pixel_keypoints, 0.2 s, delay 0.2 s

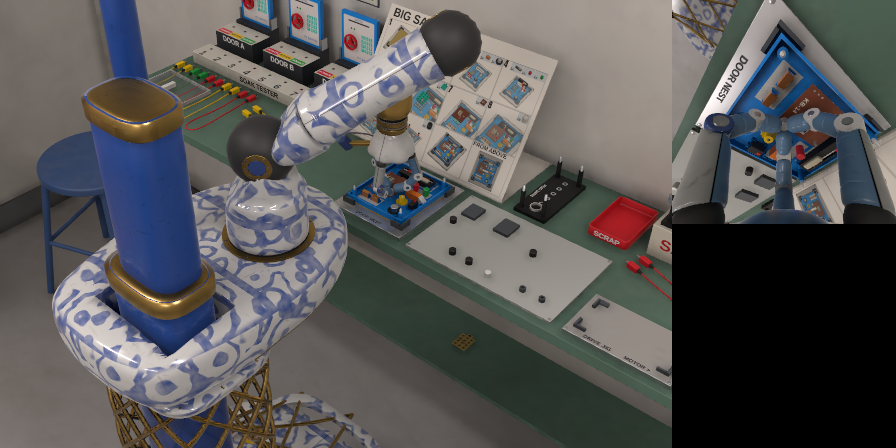R 110 -66 1775, 2 79 61, 54 -53 66, 8, tips 0 -12 132, 11 6 132, -11 6 132. Base. Camera 1061, -2 -79 -61

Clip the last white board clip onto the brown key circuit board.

R564369481557453479567438484t500492500i506504500m494504500 B500500500
